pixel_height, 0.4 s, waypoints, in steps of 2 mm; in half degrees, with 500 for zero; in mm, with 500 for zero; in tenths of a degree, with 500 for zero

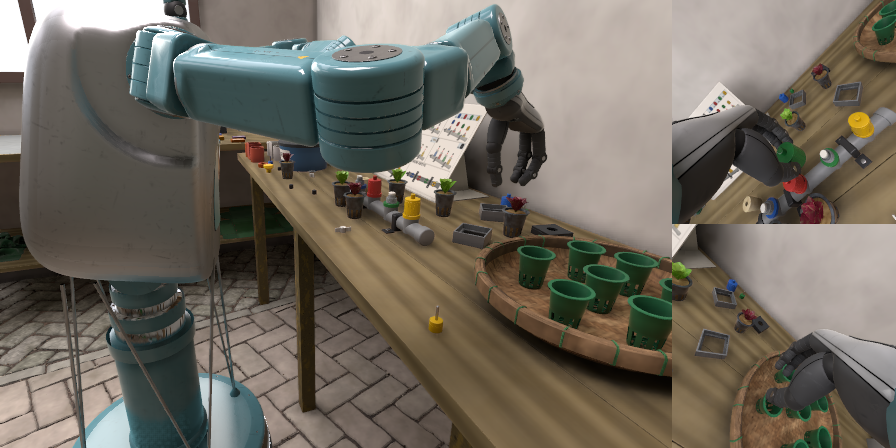R 280 145 628, 0 100 0, 93 0 36, 30, tips 15 24 125, 24 69 125, 6 69 125. L 112 156 903, 0 100 1, -95 0 -32, 25, tips 15 -27 124, 24 -67 125, 7 -68 125. Base. Camera 1078, 0 34 94, 100 -1 0

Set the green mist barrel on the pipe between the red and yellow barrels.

R508176466500500500499t500500501i500500500m500499500 L392162452499507499485t501487496i499507498m500507498 B500500500
